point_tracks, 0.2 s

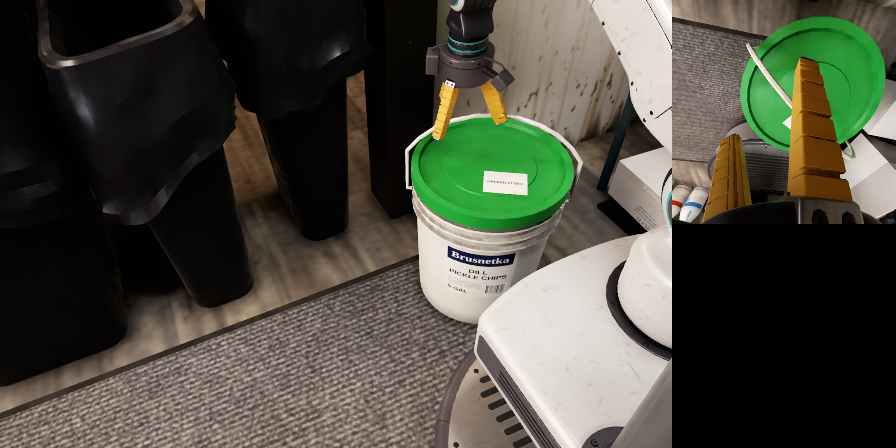R 227 -185 982, 9 69 72, 68 -57 46, 101. Camera 1082, -9 -69 -72
0: (465.1, 61.1, 0.896)
1: (440.5, 137.5, 0.954)
2: (478.5, 105.3, 1.010)

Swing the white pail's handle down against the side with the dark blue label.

0: (463.7, 80.8, 0.913)
1: (439.4, 154.6, 0.971)
2: (476.9, 122.1, 1.027)
